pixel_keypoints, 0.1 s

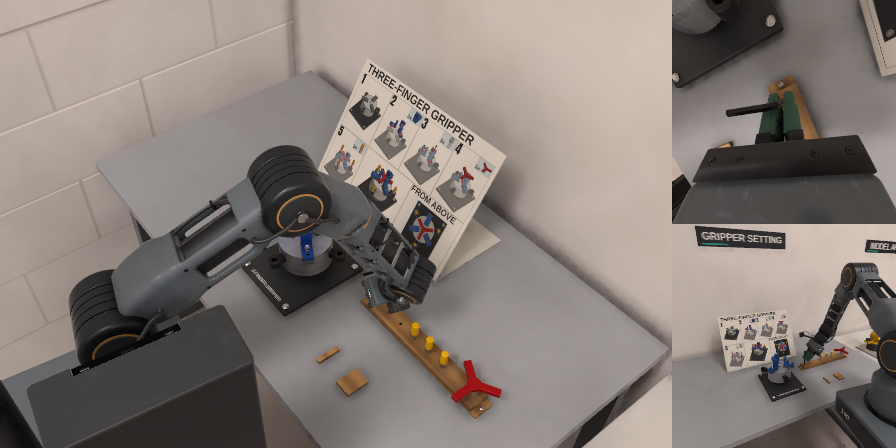R 87 130 1409, -21 20 96, 93 -26 26, 5. Base. Camera 1162, -1 -70 -72

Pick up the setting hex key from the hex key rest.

R563587500540600500548595499 B500500500
